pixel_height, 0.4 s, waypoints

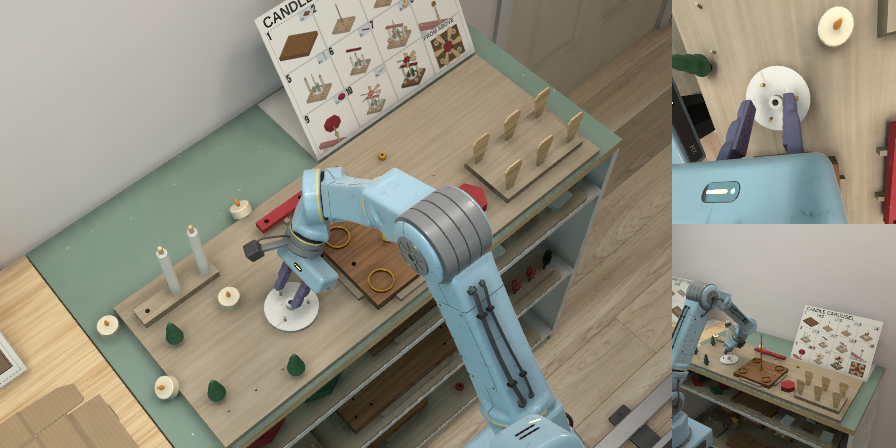R -148 1324 738, -42 84 -35, -65 -1 76, 34. Base. Camera 1400, -4 84 54, 100 5 0

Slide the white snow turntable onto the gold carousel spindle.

R285293050500501500499 B500499500
